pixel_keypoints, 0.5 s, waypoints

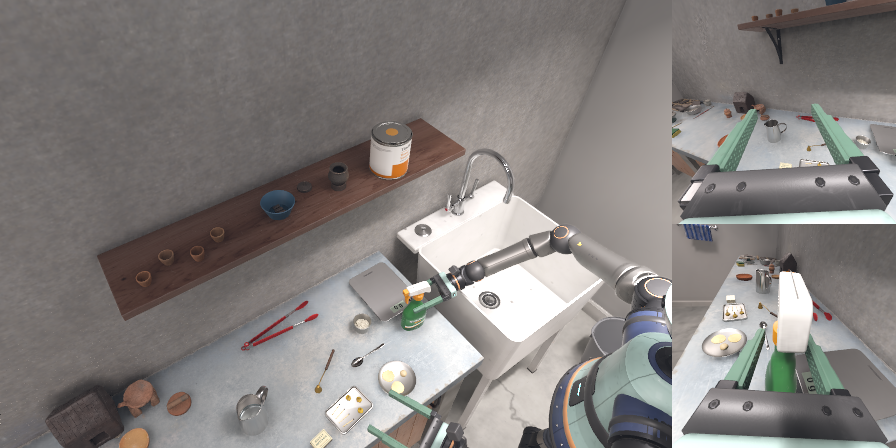R 246 251 1473, -90 43 -4, -35 -68 65, 55. L 104 407 988, -83 -33 46, 56 -60 57, 80. Camera 1384, -1 -69 -72

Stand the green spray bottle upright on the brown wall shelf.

R608590500576618512574611488 L598824501
